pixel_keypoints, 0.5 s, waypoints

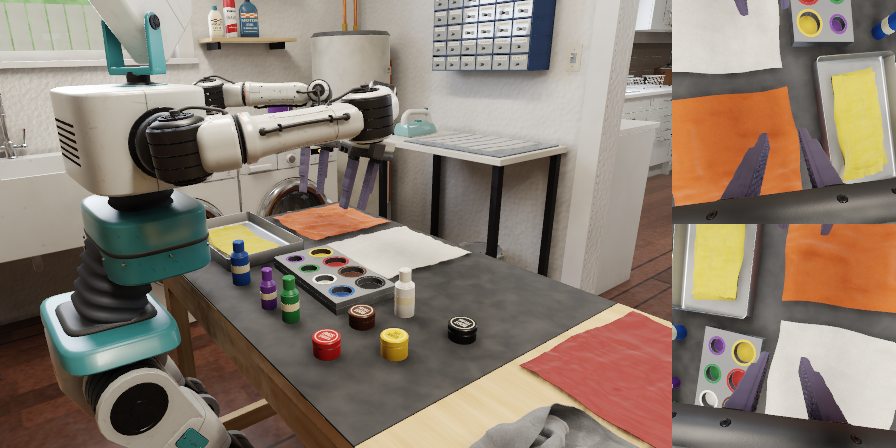R 42 -48 1191, -23 94 26, 81 4 59, 43. L -66 -95 1341, -9 99 6, -81 -4 -59, 43. Base. Camera 448, -3 -95 -31

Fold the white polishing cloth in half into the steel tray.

R582432433566511448586504447 L524410443519483453539477452 B500500500
